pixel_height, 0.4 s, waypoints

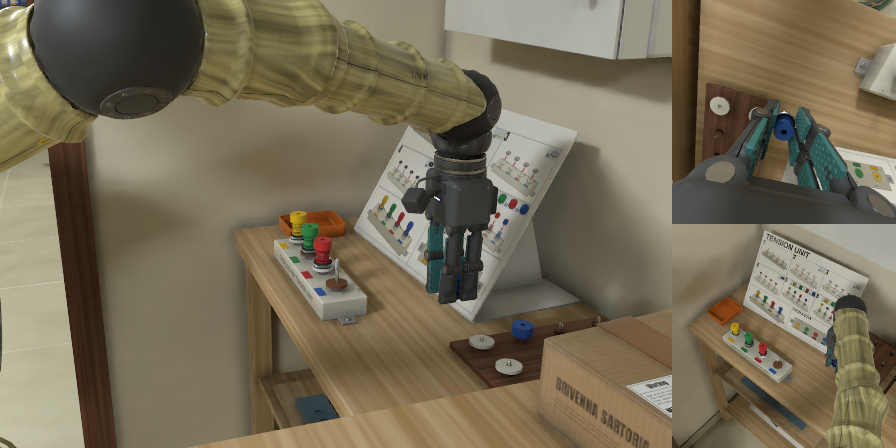R 152 393 899, -1 100 0, -33 0 94, 24. Camera 443, 0 33 94, 100 0 0

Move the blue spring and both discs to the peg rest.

R482311023500500499497
